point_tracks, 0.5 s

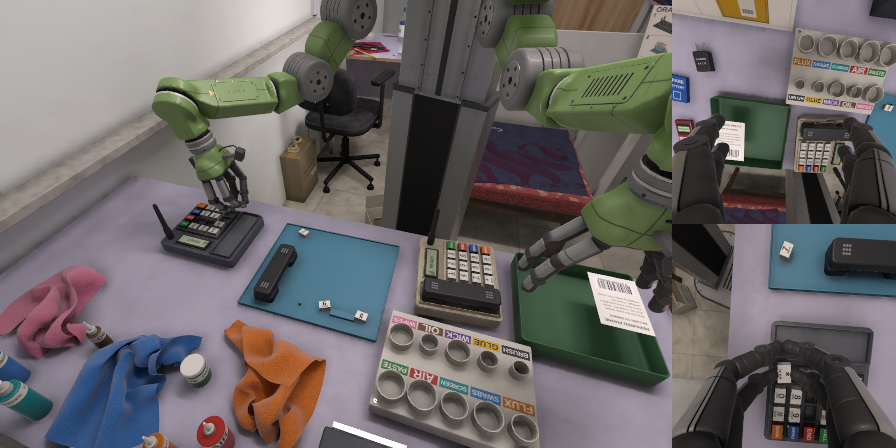R -240 -53 805, 29 74 60, -22 66 -71, 0, tips 18 -7 146, 18 6 146, -18 14 146, -18 -14 146. L 333 77 438, 2 74 67, -97 -13 18, 126, tips 18 74 147, 18 -74 147, -18 -74 147, -18 74 147. Base. Camera 579, -3 -74 -68
0: (210.6, 158.8, 0.733)
1: (237.8, 198.8, 0.812)
2: (234.2, 203.8, 0.798)
3: (0.018, -0.007, 0.146)
4: (0.018, 0.006, 0.146)
5: (-0.018, 0.014, 0.146)
6: (-0.018, -0.014, 0.146)
10: (641.3, 212.5, 0.357)
11: (527.4, 272.7, 0.451)
12: (650.4, 290.8, 0.425)
13: (0.018, 0.074, 0.147)
14: (0.018, -0.074, 0.147)
15: (-0.018, -0.074, 0.147)
16: (-0.018, 0.074, 0.147)
base: (0.000, 0.000, 0.000)

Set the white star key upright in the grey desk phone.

0: (208.7, 163.9, 0.753)
1: (234.7, 203.4, 0.830)
2: (230.4, 208.3, 0.817)
3: (0.018, -0.005, 0.145)
4: (0.018, 0.002, 0.144)
5: (-0.018, 0.009, 0.145)
6: (-0.018, -0.009, 0.145)
10: (641.5, 212.3, 0.357)
11: (527.5, 272.6, 0.451)
12: (650.5, 290.7, 0.425)
